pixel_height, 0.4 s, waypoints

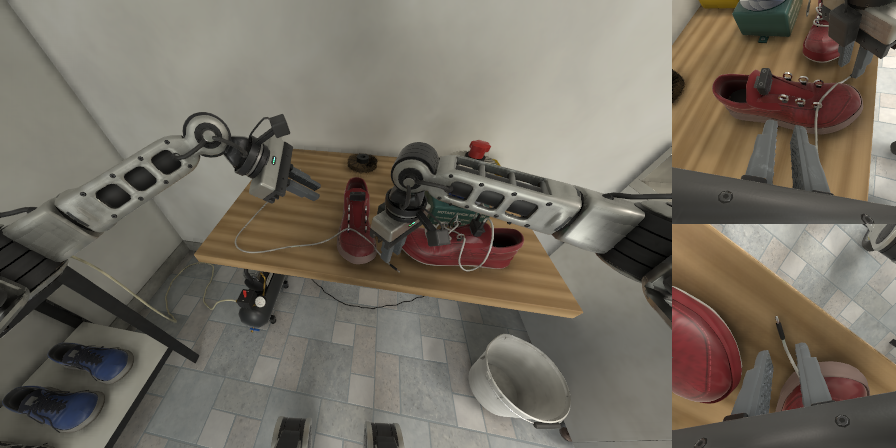R 121 390 302, 0 100 0, -78 0 -63, 24. L -48 285 385, 72 66 21, -5 35 -93, 15. Base. Camera 431, 0 71 71, 100 0 0

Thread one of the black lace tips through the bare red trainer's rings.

R389261010500496500500
